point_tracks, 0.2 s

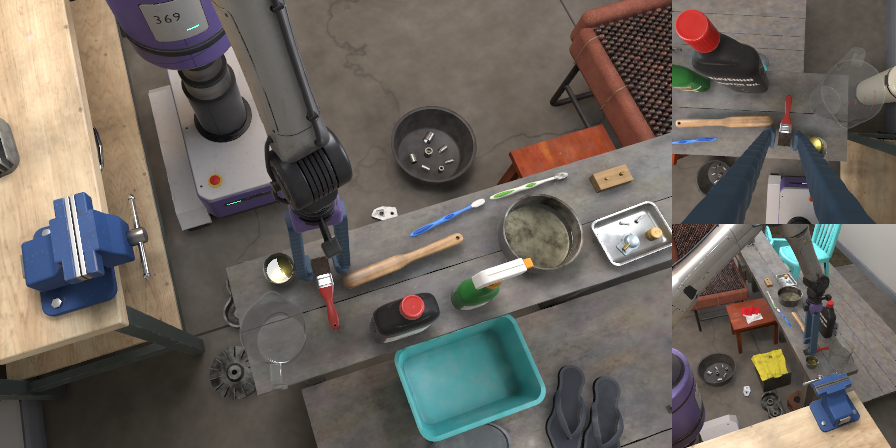R -28 80 1041, 2 37 93, -97 22 -7, 44. Camera 1793, -1 -32 -95
0: (318.6, 242.8, 0.929)
1: (336.9, 259.3, 1.043)
2: (305.7, 266.6, 1.038)

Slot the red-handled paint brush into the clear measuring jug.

0: (318.7, 243.5, 0.935)
1: (337.0, 259.9, 1.049)
2: (306.0, 267.1, 1.044)
